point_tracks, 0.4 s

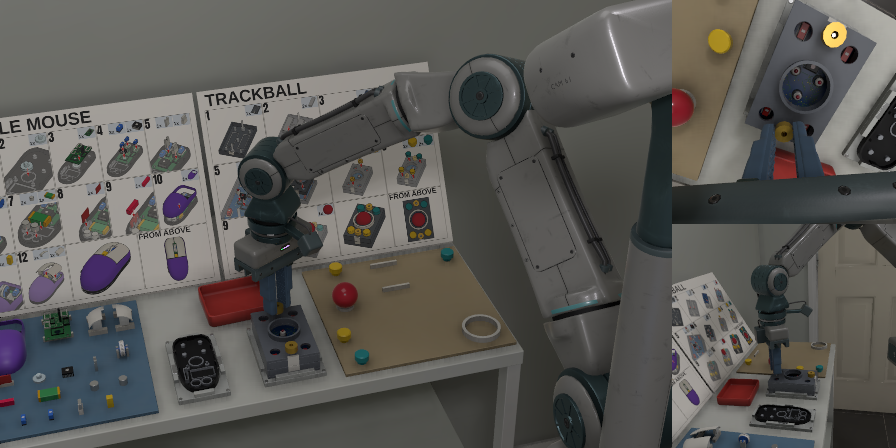R -86 114 1638, 2 85 53, -71 39 -59, 16. Camera 1857, -2 -84 -54
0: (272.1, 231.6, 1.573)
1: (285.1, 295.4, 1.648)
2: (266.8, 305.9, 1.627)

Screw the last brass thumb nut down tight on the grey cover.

0: (272.4, 232.4, 1.574)
1: (282.7, 302.0, 1.636)
2: (269.4, 300.6, 1.640)
